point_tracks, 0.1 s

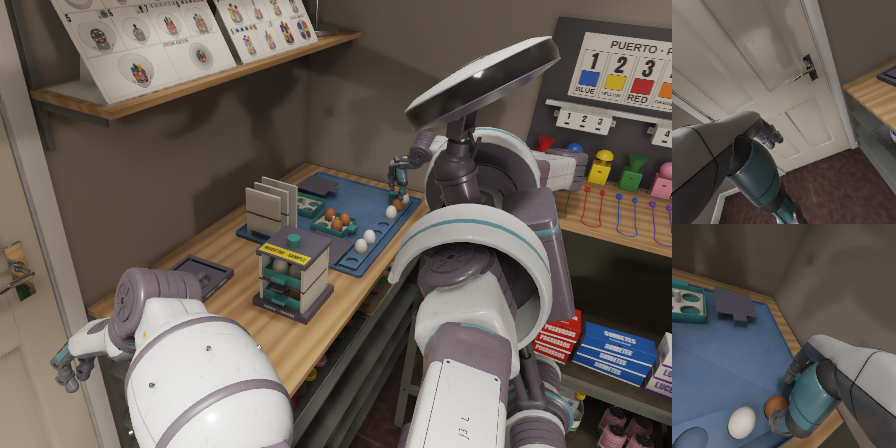R 228 -124 1879, -6 86 51, -33 -50 80, 32, tips 21 22 153, 21 94 154, 9 54 92. L -337 253 770, -6 86 51, 96 20 -22, 119, tips 22 14 152, 30 -130 154, 6 -130 154. Base. Camera 931, 5 -86 -51
0: (399.4, 160.7, 1.818)
1: (398.5, 193.2, 1.858)
2: (392.6, 187.1, 1.900)
3: (0.021, 0.022, 0.153)
4: (0.021, 0.094, 0.154)
5: (0.009, 0.054, 0.092)
10: (103.2, 328.5, 0.708)
11: (156.0, 399.3, 0.754)
12: (78.6, 374.8, 0.785)
13: (0.022, 0.014, 0.152)
14: (0.030, -0.130, 0.154)
15: (0.006, -0.130, 0.154)
base: (0.000, 0.000, 0.000)

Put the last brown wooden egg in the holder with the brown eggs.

0: (401.9, 161.0, 1.826)
1: (401.0, 193.3, 1.866)
2: (395.0, 187.1, 1.908)
5: (0.008, 0.054, 0.092)
10: (102.9, 328.6, 0.708)
11: (155.8, 399.4, 0.754)
12: (78.3, 374.9, 0.785)
